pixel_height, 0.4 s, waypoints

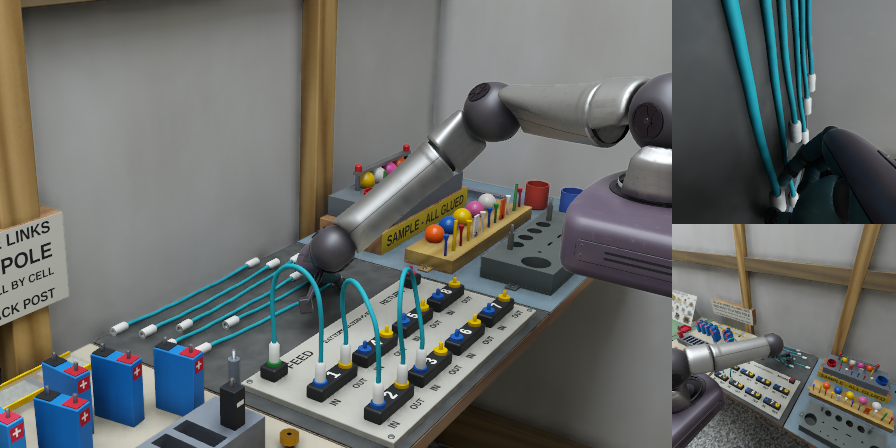R 12 703 1582, 47 64 61, -79 0 61, 12, tips 14 28 124, 15 66 125, 6 43 74, -10 40 66, -21 39 60. Base. Camera 714, 1 35 94, 100 -3 0

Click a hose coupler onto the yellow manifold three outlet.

R331281010500500500500t502500500i500500500m500500500r500500500l500500500 B500500500
